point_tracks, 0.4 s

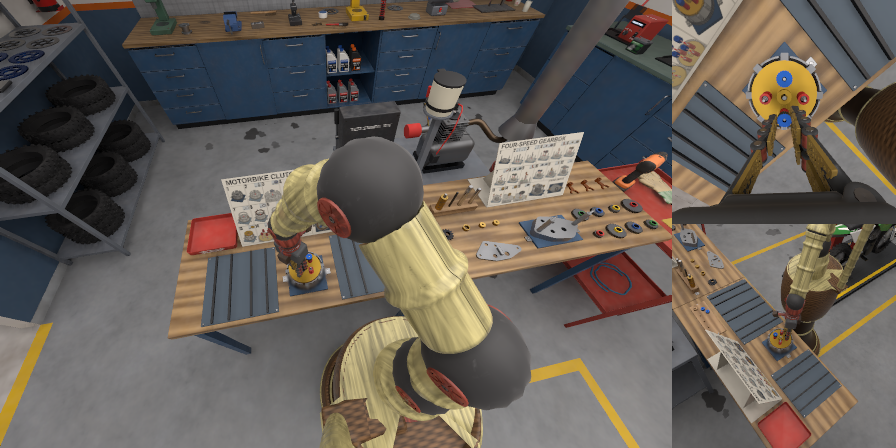R -137 156 866, 0 55 83, 85 44 -29, 21. Base. Camera 925, 0 -56 -83
0: (291.8, 251.4, 0.766)
1: (292.0, 264.0, 0.872)
2: (301.3, 269.6, 0.860)
base: (0.000, 0.000, 0.000)

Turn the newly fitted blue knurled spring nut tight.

0: (292.0, 251.3, 0.766)
1: (296.6, 262.6, 0.875)
2: (296.7, 271.0, 0.857)
